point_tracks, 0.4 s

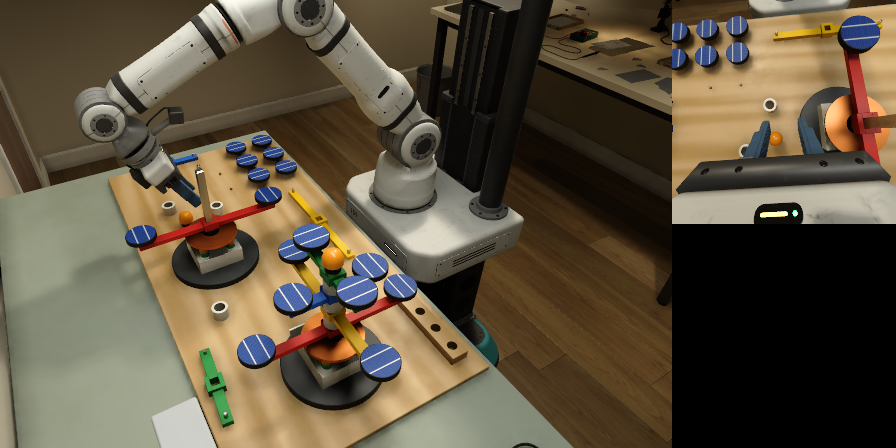R -278 -58 975, 43 52 74, 50 54 -68, 39. Camera 1508, 0 -78 -63
0: (145.7, 154.0, 0.886)
1: (185.4, 185.2, 0.995)
2: (194.9, 200.5, 0.955)

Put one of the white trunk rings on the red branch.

0: (167.5, 159.4, 0.942)
1: (206.7, 184.6, 1.050)
2: (216.4, 199.2, 1.011)
